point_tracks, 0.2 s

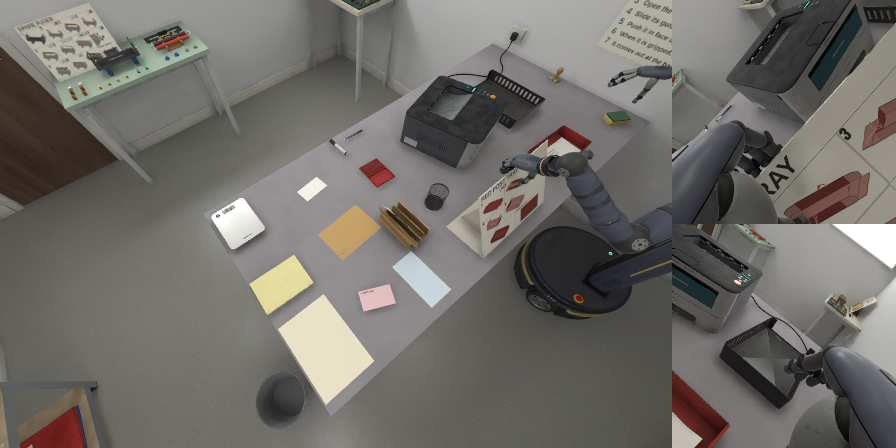R 1209 -555 1177, -22 40 89, -76 -65 10, 96, tips 15 -13 123, 21 105 125, 4 106 125, -13 106 122, -28 104 102. L 660 -177 1031, 2 44 90, 38 83 -41, 47, tips 15 -16 125, 21 -78 125, 4 -78 125, -12 -78 121, -28 -80 110. Base. Camera 1084, -4 -49 -87
0: (658.2, 65.4, 1.071)
1: (634.4, 99.4, 1.172)
2: (610.7, 82.8, 1.183)
3: (0.015, -0.013, 0.123)
4: (0.021, 0.105, 0.125)
5: (0.004, 0.106, 0.125)
6: (-0.013, 0.106, 0.122)
7: (-0.028, 0.104, 0.102)
10: (534.4, 153.3, 0.923)
11: (520.3, 181.9, 1.017)
12: (508.4, 168.1, 1.044)
13: (0.015, -0.016, 0.125)
14: (0.021, -0.078, 0.125)
15: (0.004, -0.078, 0.125)
16: (-0.012, -0.078, 0.121)
17: (-0.028, -0.080, 0.110)
base: (0.000, 0.000, 0.000)

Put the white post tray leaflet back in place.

0: (658.2, 65.4, 1.071)
1: (634.4, 99.4, 1.172)
2: (610.8, 82.8, 1.183)
4: (0.021, 0.106, 0.124)
6: (-0.013, 0.107, 0.122)
10: (534.9, 153.0, 0.922)
11: (521.5, 181.3, 1.016)
12: (507.8, 168.2, 1.043)
15: (0.003, -0.077, 0.125)
16: (-0.013, -0.078, 0.122)
17: (-0.028, -0.079, 0.110)
